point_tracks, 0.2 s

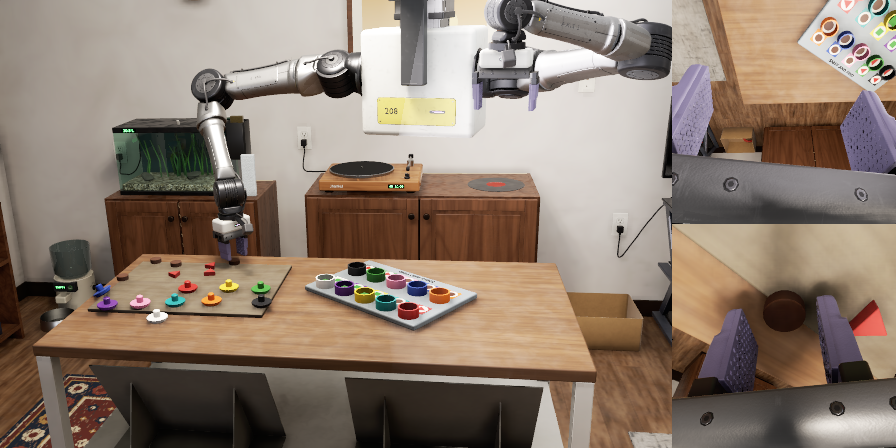R -286 80 1991, 4 95 30, -71 23 -66, 45. L 332 -238 1399, 3 95 30, -93 -8 36, 94. Base. Camera 705, -3 -95 -30
0: (229.5, 210.5, 1.955)
1: (242.2, 248.7, 2.012)
2: (223.4, 254.7, 1.969)
10: (506.1, 39.2, 1.364)
11: (474.8, 101.6, 1.420)
12: (533.7, 102.7, 1.379)
base: (0.000, 0.000, 0.000)

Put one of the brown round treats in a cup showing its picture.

0: (229.5, 215.3, 1.960)
1: (242.1, 253.3, 2.017)
2: (223.4, 259.4, 1.974)
